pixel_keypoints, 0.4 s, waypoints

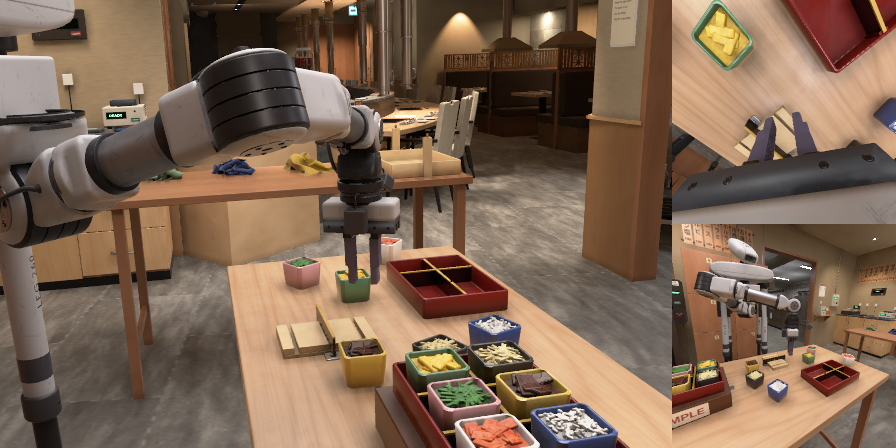R 44 80 1023, 5 97 24, 96 2 -28, 24. Base. Camera 405, -3 -97 -24

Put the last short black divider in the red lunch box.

R486495423475617414505612435 B500500500
